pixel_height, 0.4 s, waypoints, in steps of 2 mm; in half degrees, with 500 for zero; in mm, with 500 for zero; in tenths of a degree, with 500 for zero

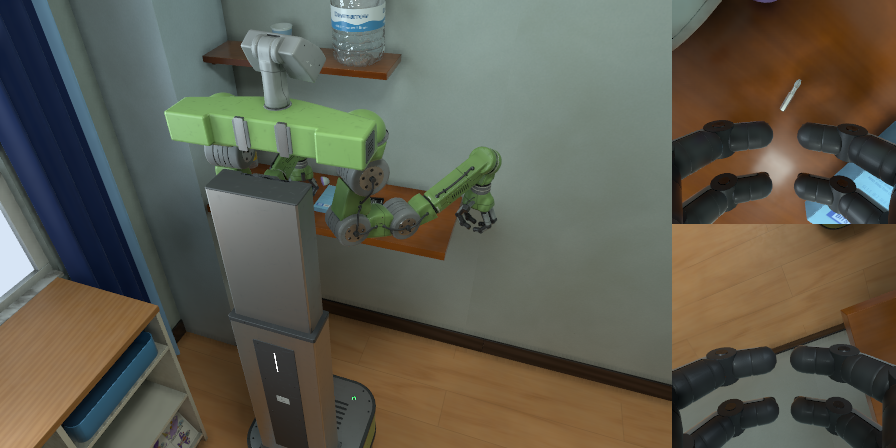R 408 1014 1269, 0 100 0, -76 0 65, 8, tips 18 -12 130, 18 12 130, -18 12 131, -18 -11 131. L -186 1143 1678, 0 100 0, 96 0 28, 14, tips 18 15 131, 18 -15 131, -18 -15 131, -18 15 131. Base. Camera 2093, -3 61 79, 100 4 0

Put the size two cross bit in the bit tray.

R473227539500500500499t500501500i500500500m500500500r500500500 L303201458500500499500t500500500i500500500m500500500r500500500 B500500500
